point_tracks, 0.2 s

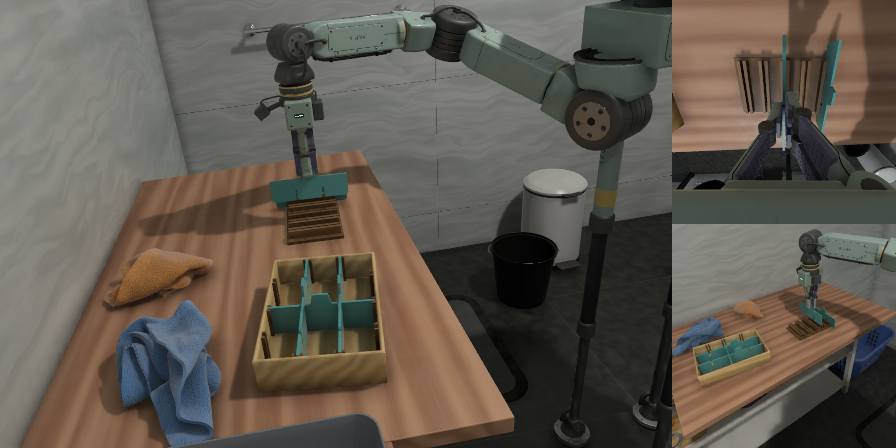R -60 -113 1118, 10 89 44, -8 -44 90, 3. Camera 517, -10 -89 -45
0: (297.9, 109.4, 1.065)
1: (305.9, 169.2, 1.108)
2: (305.6, 165.4, 1.128)

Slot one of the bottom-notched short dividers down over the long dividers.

0: (295.8, 95.4, 1.033)
1: (304.1, 157.3, 1.078)
2: (303.9, 154.0, 1.096)
